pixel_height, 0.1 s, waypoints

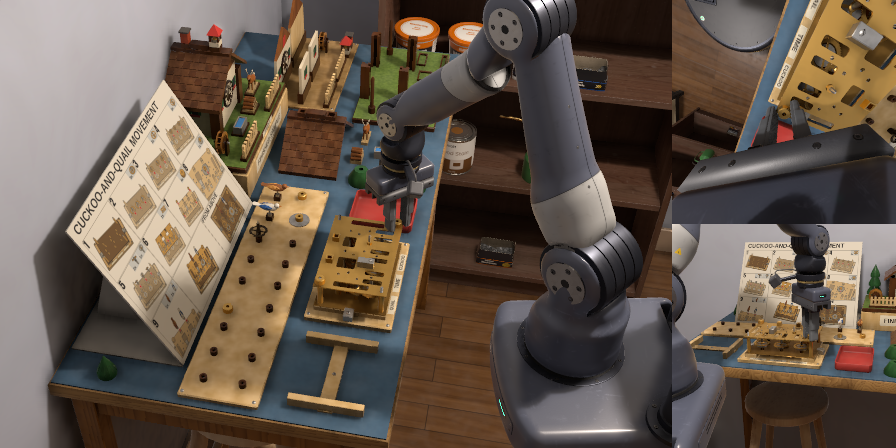R 114 1075 1252, 0 100 0, -87 0 -50, 21. Camera 1160, 0 65 76, 100 0 0

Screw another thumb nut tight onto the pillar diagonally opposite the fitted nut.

R396220084500500500500
